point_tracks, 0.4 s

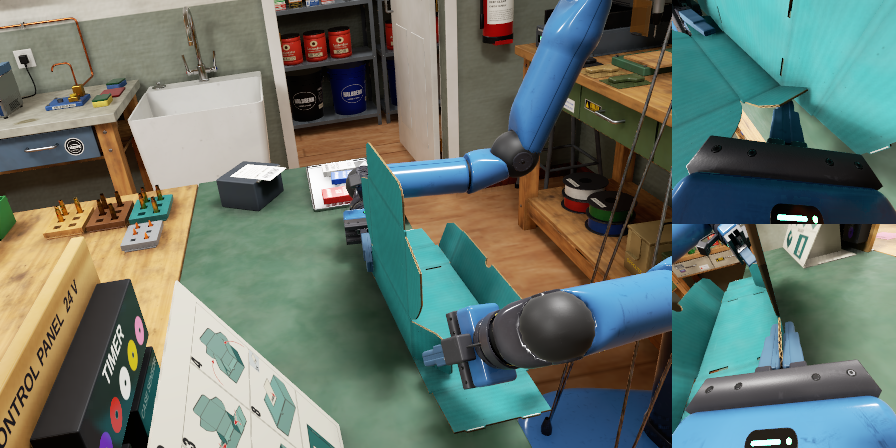R 69 68 1049, 5 68 -73, -99 11 3, 6. L 138 184 804, -43 34 84, 18 94 -28, 0. Base. Camera 1493, -11 -88 -46
0: (367.3, 216.2, 1.137)
1: (380.7, 260.1, 1.049)
2: (366.1, 261.7, 1.050)
10: (491.9, 341.6, 0.703)
11: (436.8, 363.4, 0.801)
12: (433.4, 348.8, 0.806)
base: (0.000, 0.000, 0.000)

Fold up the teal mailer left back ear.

0: (364.7, 217.2, 1.138)
1: (379.1, 261.2, 1.051)
2: (367.3, 262.7, 1.050)
10: (492.5, 315.0, 0.750)
11: (440.7, 338.4, 0.848)
12: (437.5, 324.8, 0.854)
